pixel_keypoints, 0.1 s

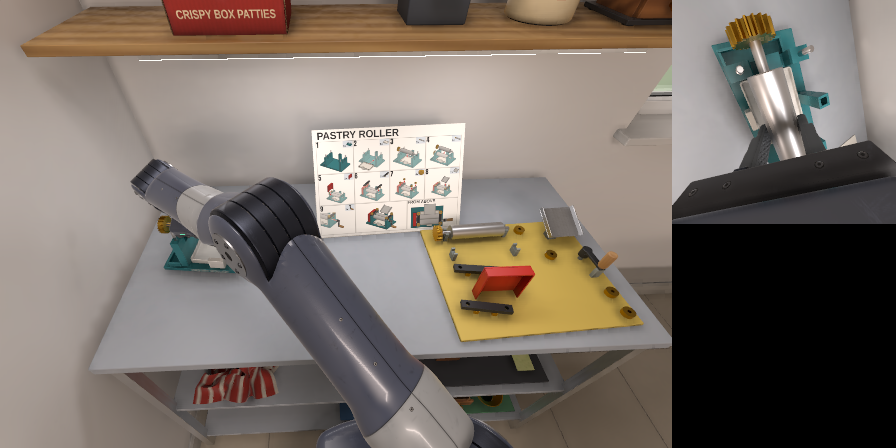R -314 5 799, 2 35 94, 5 -94 35, 39. Base. Head -3 46. Camera 718, 0 -69 -72

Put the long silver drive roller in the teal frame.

R350473501370516504373488499 B500500500
